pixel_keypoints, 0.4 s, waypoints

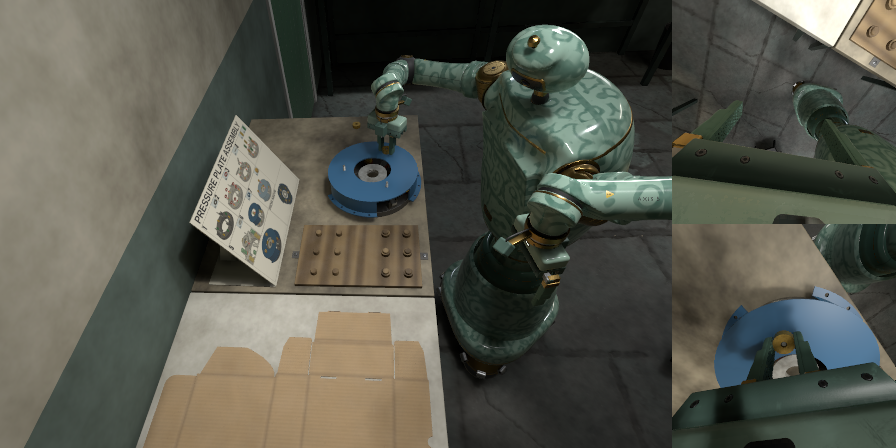R 161 -241 1303, 8 65 75, 82 39 -43, 27. L 373 99 809, 8 65 75, -14 -74 66, 110. Base. Camera 925, -8 -65 -75

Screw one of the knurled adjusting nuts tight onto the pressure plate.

R550338501541382502557391499 L704516500 B500500500
